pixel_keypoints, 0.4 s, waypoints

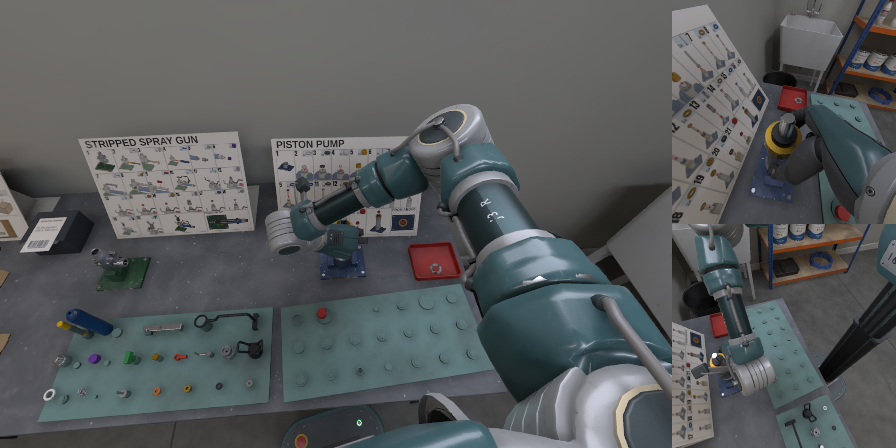R 17 32 752, 3 11 99, 100 7 -4, 51, tips 15 14 124, 24 80 125, 6 80 125, -10 41 66, -22 39 60. Base. Head -15 55. Camera 783, 0 -57 -82

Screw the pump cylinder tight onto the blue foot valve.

R509512500493520496518517504t500499500i500500500m500501500r500500500l500500500 B500500500 E500500
